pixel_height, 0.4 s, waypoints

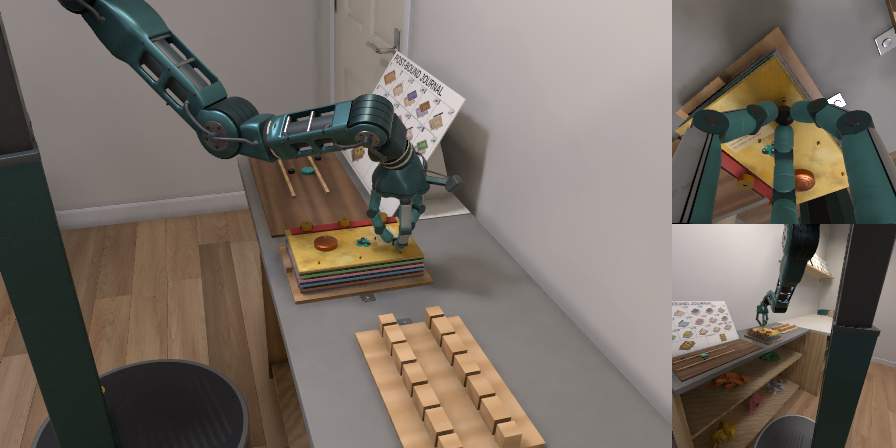R 108 540 912, 0 100 0, -79 0 -62, 14, tips 0 -15 152, 14 8 152, -13 8 152. Base. Camera 630, 0 49 87, 100 0 0

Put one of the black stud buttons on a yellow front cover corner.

R400242078501500501486t500503499i497497498m504498498 B500500500
